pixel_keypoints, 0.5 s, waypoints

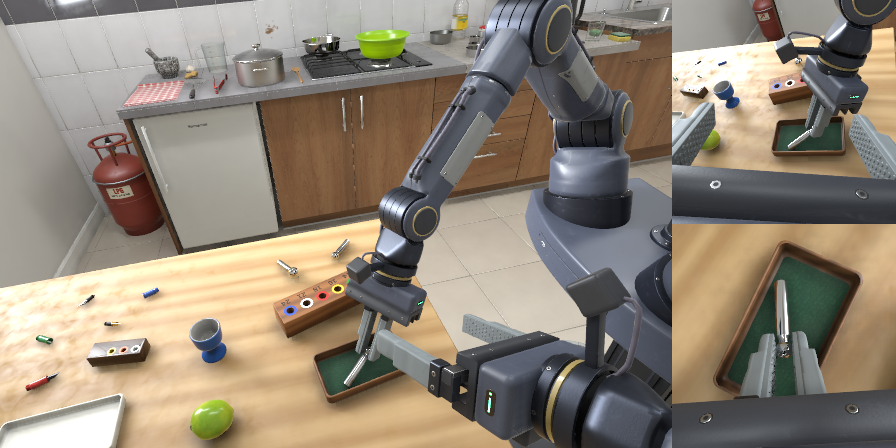R 52 196 593, -24 95 22, -77 -32 55, 13. L 101 113 383, -52 -12 85, 85 0 52, 110. Camera 542, -7 -81 -58

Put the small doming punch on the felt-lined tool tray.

R551589506540695519526683514 L715750500639649500548679500
